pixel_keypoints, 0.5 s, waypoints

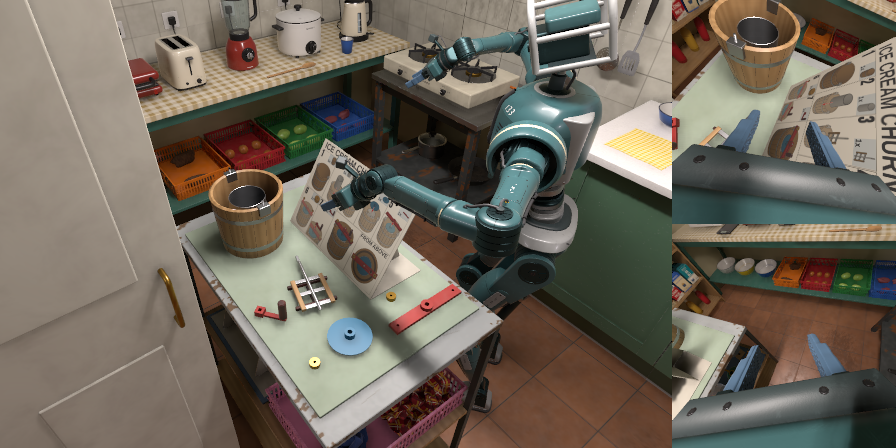R 272 -509 1674, -69 28 66, 42 -58 69, 65. L -2 -64 1280, -53 19 83, 68 -48 55, 65. Base. Camera 1835, 0 -77 -64

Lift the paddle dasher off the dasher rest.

R604259500572291500579278500 L485560476489555482459569498 B500500500
